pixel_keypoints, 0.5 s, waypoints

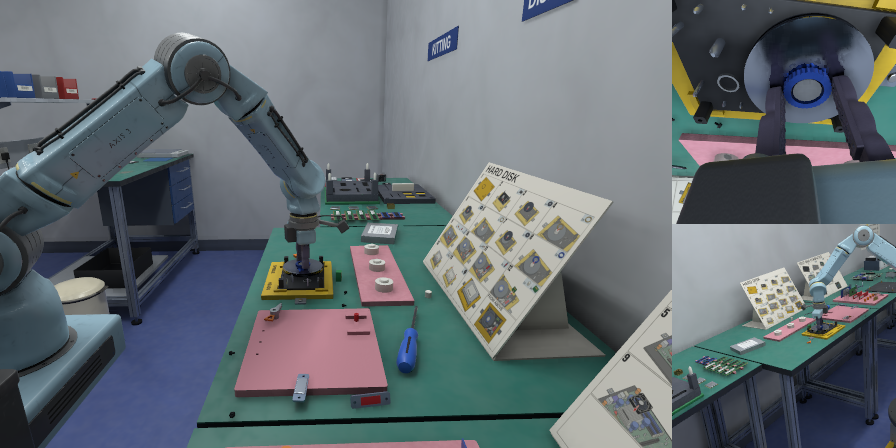R -73 91 936, 1 96 28, -35 -26 90, 36. Base. Camera 1219, 0 -96 -29

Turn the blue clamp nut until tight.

R466484501468559518466554484
